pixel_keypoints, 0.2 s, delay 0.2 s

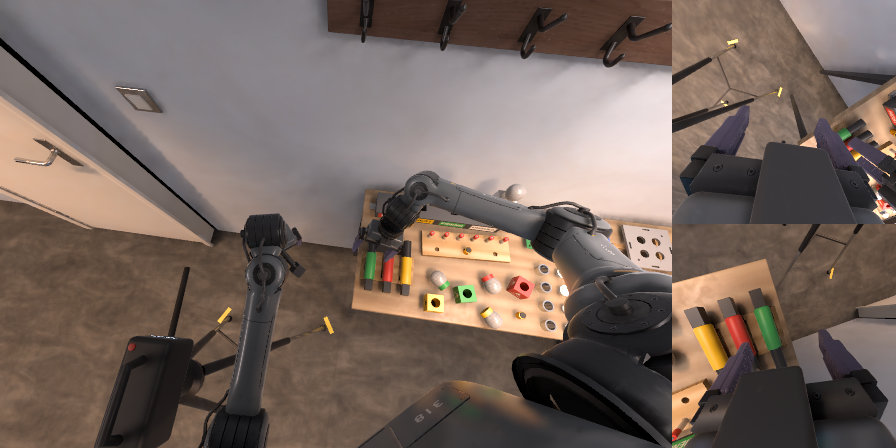R 108 83 865, -28 54 79, -94 -32 -11, 94. L -149 71 751, -6 26 96, 85 -49 19, 94. Base. Camera 967, 0 -36 -93

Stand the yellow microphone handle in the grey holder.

R583512500591561471553552489 L436524500 B500500500
